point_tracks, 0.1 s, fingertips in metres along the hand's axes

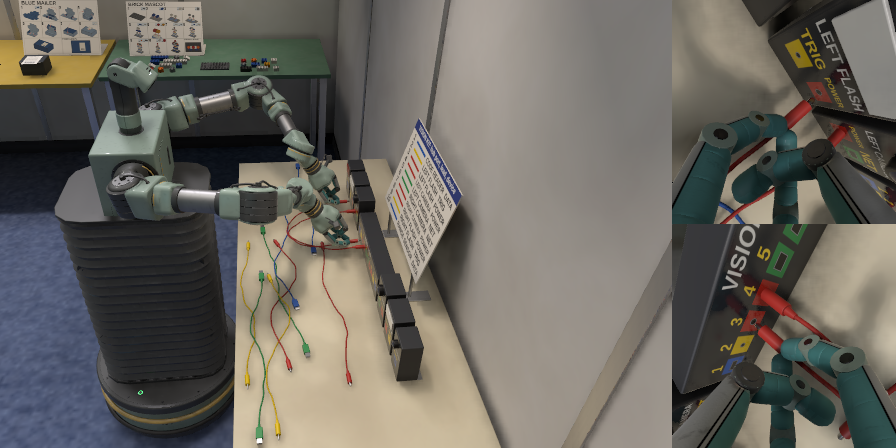R 35 49 1726, 63 59 51, -78 53 34, 13, tips 0 28 102, 7 2 144, -7 2 144. L 4 -85 1898, 51 65 56, 86 -45 -25, 13, tips 0 -28 101, 7 -2 144, -7 -2 144. Base. Camera 1127, 4 -80 -60
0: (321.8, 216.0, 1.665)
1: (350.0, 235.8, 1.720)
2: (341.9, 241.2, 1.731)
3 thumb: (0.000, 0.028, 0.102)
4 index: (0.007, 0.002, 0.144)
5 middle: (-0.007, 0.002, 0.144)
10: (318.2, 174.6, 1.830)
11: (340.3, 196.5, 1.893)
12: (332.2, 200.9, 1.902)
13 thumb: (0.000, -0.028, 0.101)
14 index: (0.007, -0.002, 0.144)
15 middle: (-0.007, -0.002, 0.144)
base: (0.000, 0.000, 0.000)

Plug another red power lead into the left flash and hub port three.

0: (321.3, 216.7, 1.668)
1: (347.8, 237.5, 1.725)
2: (342.9, 240.8, 1.732)
4 index: (-0.003, 0.001, 0.139)
5 middle: (0.003, 0.000, 0.139)
10: (318.5, 175.0, 1.831)
11: (339.0, 197.7, 1.896)
12: (334.2, 200.4, 1.901)
14 index: (-0.003, -0.001, 0.139)
15 middle: (0.003, -0.001, 0.139)
